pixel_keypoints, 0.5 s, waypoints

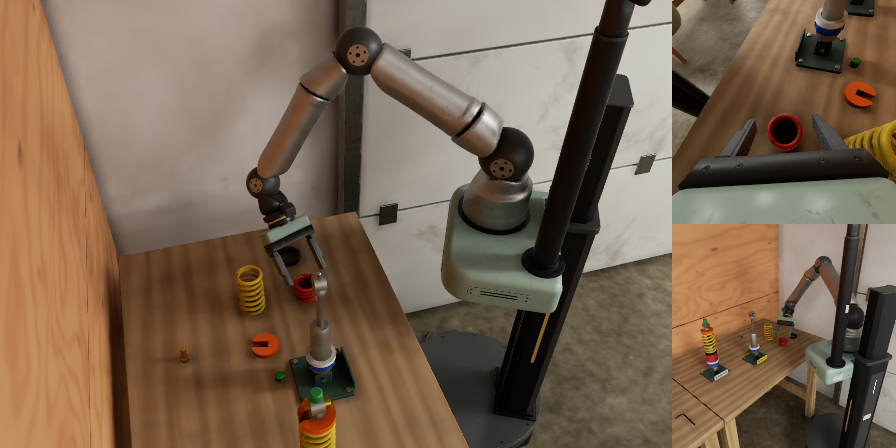R -71 109 1514, 42 91 5, -80 40 -45, 80. Base. Camera 1168, 0 -74 -67

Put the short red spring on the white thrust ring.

R447519518487575518451603519 B500500500
